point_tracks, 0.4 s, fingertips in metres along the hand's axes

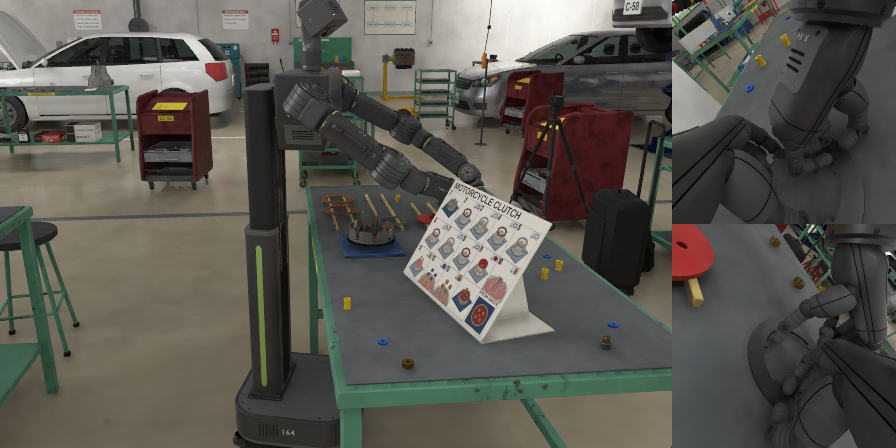R 447 53 1967, 0 95 31, 78 -19 59, 3, tips 15 28 89, 15 52 91, 5 37 62, -8 34 55, -18 33 50. L 486 25 1993, -12 97 21, -59 -24 77, 40, tips 13 -3 104, 13 -75 105, 5 -37 62, -8 -33 55, -18 -33 50. Base. Camera 1504, 0 -95 -31
0: (471.9, 204.1, 1.930)
1: (467.3, 239.6, 1.960)
2: (471.8, 238.2, 1.974)
3 thumb: (0.015, 0.028, 0.089)
4 index: (0.015, 0.052, 0.091)
5 middle: (0.005, 0.037, 0.062)
6 ring: (-0.008, 0.034, 0.055)
7 little: (-0.018, 0.033, 0.050)
10: (485.6, 195.4, 1.968)
11: (472.5, 228.1, 2.017)
12: (486.4, 232.6, 1.970)
13 thumb: (0.013, -0.003, 0.104)
14 index: (0.013, -0.075, 0.105)
15 middle: (0.005, -0.037, 0.062)
16 ring: (-0.008, -0.033, 0.055)
17 little: (-0.018, -0.033, 0.050)
base: (0.000, 0.000, 0.000)

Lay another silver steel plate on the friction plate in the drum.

0: (472.9, 203.1, 1.932)
1: (467.8, 238.6, 1.961)
2: (471.8, 237.5, 1.973)
3 thumb: (0.015, 0.032, 0.088)
4 index: (0.016, 0.047, 0.090)
5 middle: (0.005, 0.037, 0.058)
6 ring: (-0.008, 0.034, 0.052)
7 little: (-0.017, 0.033, 0.047)
10: (485.7, 195.4, 1.968)
11: (472.5, 228.1, 2.016)
12: (486.4, 232.6, 1.970)
14 index: (0.013, -0.076, 0.105)
15 middle: (0.005, -0.037, 0.063)
